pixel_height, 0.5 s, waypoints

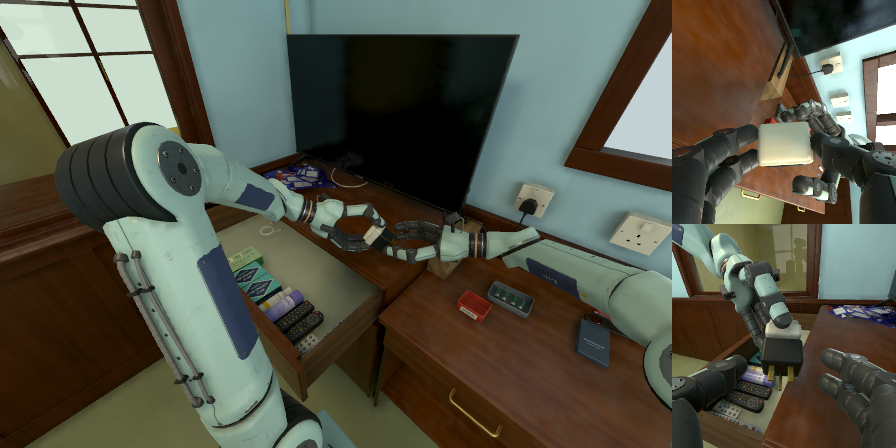R 164 456 559, -89 25 39, 43 11 90, 80, tips 0 -52 176, 15 50 178, -15 50 178. L 96 444 582, 89 44 13, 46 -88 -11, 54, tips 0 39 176, 15 -37 178, -15 -37 178. Camera 790, 0 58 81, 100 0 0

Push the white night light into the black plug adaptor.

R433242359500501500501t500500500i500500500m500500500 L365228347478485496486t500480495i500517496m500518496
